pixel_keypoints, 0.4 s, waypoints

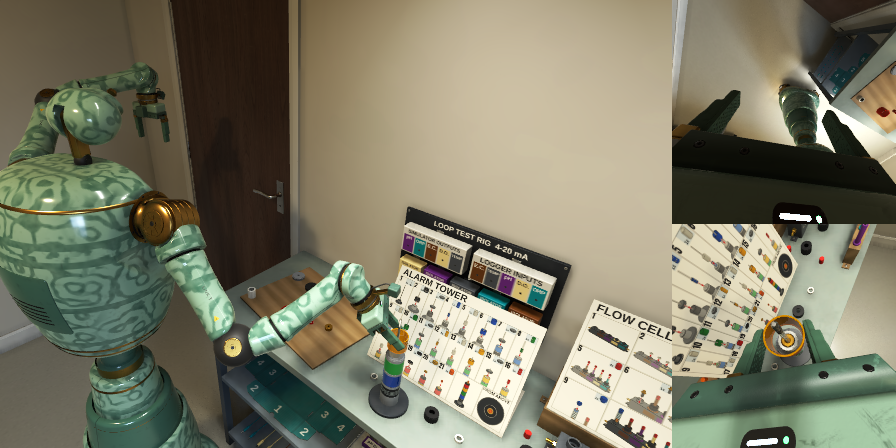R 156 280 1007, 63 73 28, -14 45 -88, 49. L -668 -322 1487, -5 88 47, 91 23 -34, 110. Base. Camera 943, 4 -88 -46

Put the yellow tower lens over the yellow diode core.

R531631512559665508559692516 L313318500
